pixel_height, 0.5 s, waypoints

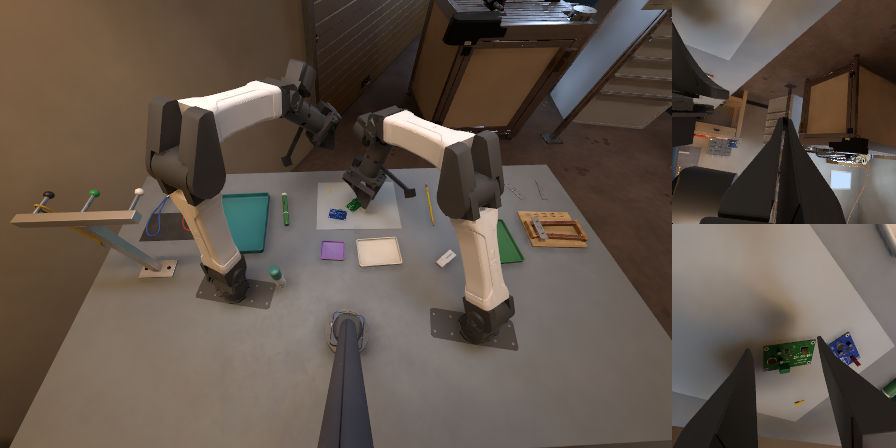R 101 590 459, -29 95 -11, -50 -24 -83, 54. L -16 487 583, 66 68 32, -42 -2 91, 4. Camera 631, 0 84 54, 100 0 0

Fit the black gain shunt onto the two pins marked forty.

R365195047525410496500 L330146144500500500496
